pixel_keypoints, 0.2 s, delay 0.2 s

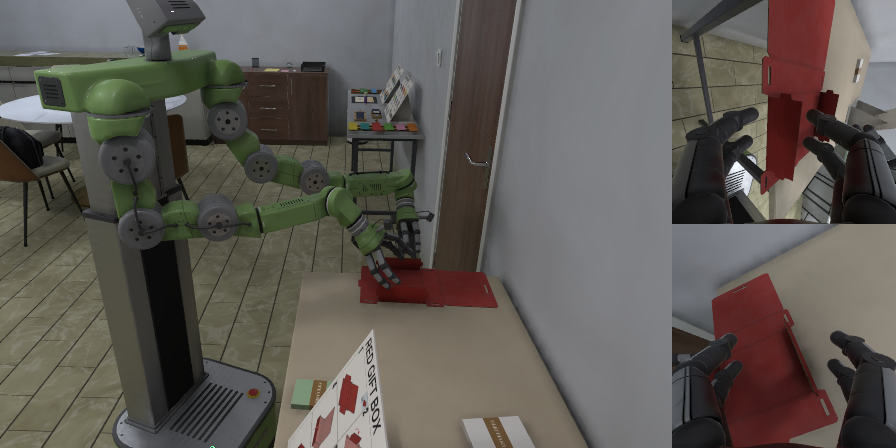R 171 119 1347, 69 70 19, -38 57 -73, 104, tips 18 -60 147, 18 60 147, -18 61 147, -18 -60 147. L 231 91 1532, 3 91 -42, 1 -42 -91, 53, tips 18 32 147, 18 -37 147, -18 -46 147, -18 32 146. Base. Camera 773, 1 -91 -42

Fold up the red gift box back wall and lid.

R540510529567536543564575525t500494500i500506500m500506500r500493500 L578494512594536517589549510t500500500i500504500m500513500r500500500 B500500500
